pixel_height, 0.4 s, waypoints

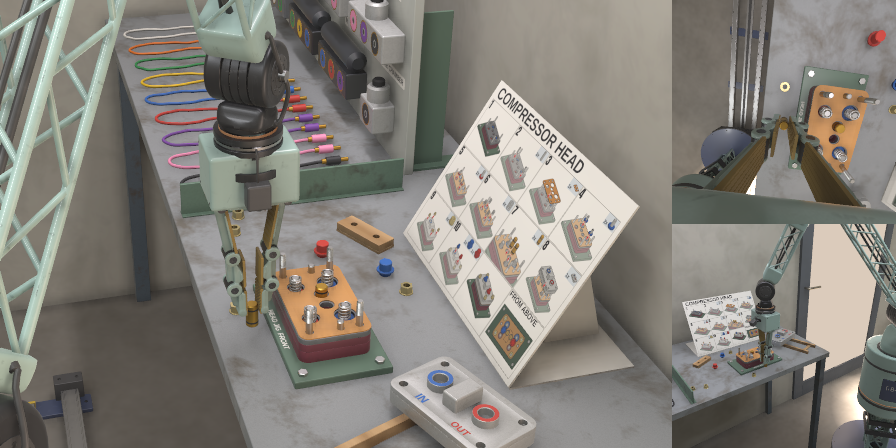R -97 858 1270, 0 100 0, 96 0 29, 16. Base. Camera 930, 1 50 86, 100 -3 0

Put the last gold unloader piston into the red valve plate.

R296243154500500500484 B500500500
